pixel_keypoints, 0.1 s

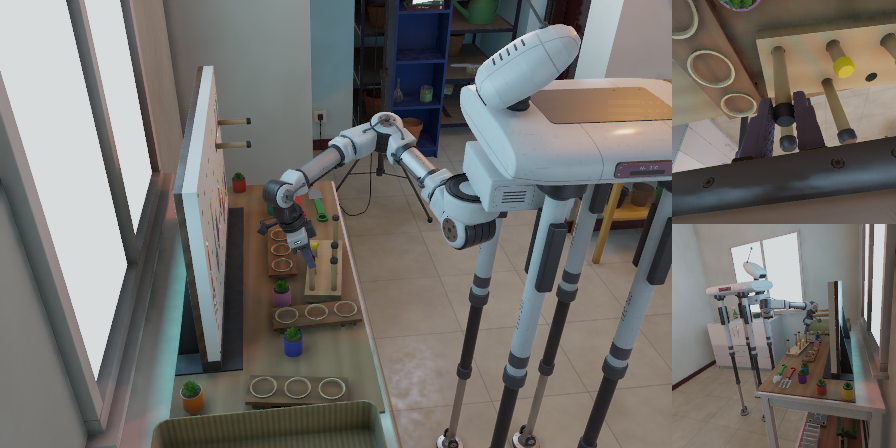R -67 97 1632, 32 77 56, -12 -55 83, 20. Base. Camera 1116, 0 -83 -55

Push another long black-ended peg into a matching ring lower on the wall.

R459492494475548499473541489 B500500500
